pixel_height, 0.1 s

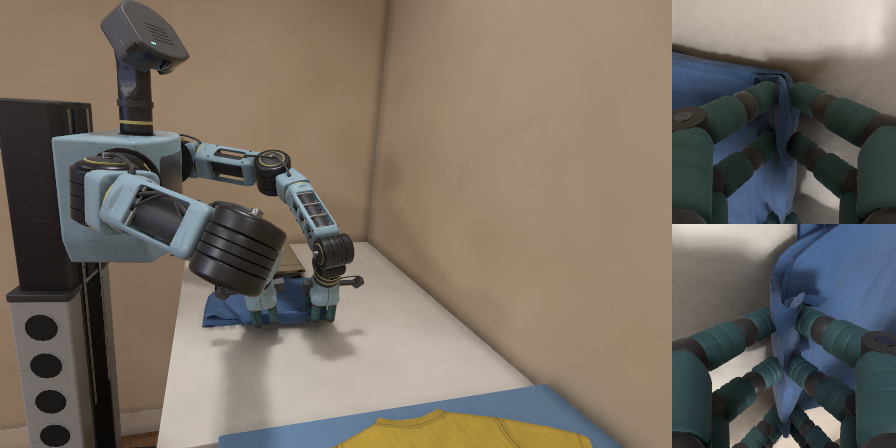R -130 460 853, 8 86 50, -24 -47 85, 4, tips 18 -9 128, 19 11 130, -19 8 129, -19 -7 128. L -13 463 889, -12 88 45, 24 47 -85, 3, tips 19 10 128, 19 -10 129, -19 -9 129, -19 8 128. Base. Camera 492, 2 26 97, 100 -7 0

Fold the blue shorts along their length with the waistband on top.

R266316032496500499496t500499500i500496498m500499499r500500499 L317313029496500500497t500500501i500504498m500504498r500497499 B500500500
